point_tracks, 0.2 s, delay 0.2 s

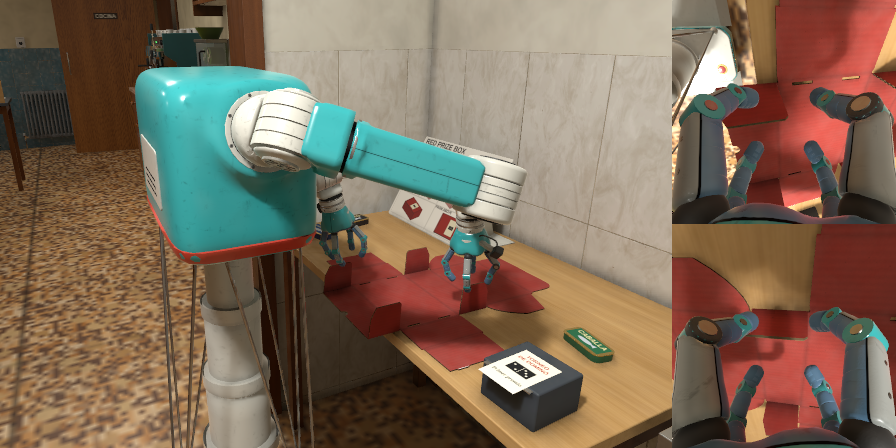R 300 120 1193, 11 89 44, -93 -6 35, 62, tips 0 -38 123, 37 0 123, 0 38 123, -38 0 123. L 27 74 1316, 26 89 37, 32 -44 84, 62, tips 0 38 123, 37 0 123, 0 -38 123, -37 0 123. Base. Camera 607, -1 -94 -34
0: (469.2, 229.3, 1.140)
1: (487.8, 278.6, 1.178)
2: (450.5, 275.1, 1.207)
3: (0.000, -0.038, 0.123)
4: (0.037, 0.000, 0.123)
5: (0.000, 0.038, 0.123)
6: (-0.038, 0.000, 0.123)
10: (333.3, 209.1, 1.272)
11: (350.8, 244.9, 1.351)
12: (340.6, 261.2, 1.282)
13: (0.000, 0.038, 0.123)
14: (0.037, 0.000, 0.123)
15: (0.000, -0.038, 0.123)
16: (-0.037, 0.000, 0.123)
base: (0.000, 0.000, 0.000)

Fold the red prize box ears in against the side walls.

0: (468.9, 230.1, 1.141)
1: (487.9, 279.1, 1.179)
2: (450.3, 275.8, 1.208)
3: (0.000, -0.037, 0.123)
4: (0.038, 0.000, 0.123)
10: (333.2, 210.0, 1.272)
11: (350.8, 245.7, 1.351)
12: (340.5, 262.1, 1.283)
15: (0.000, -0.037, 0.124)
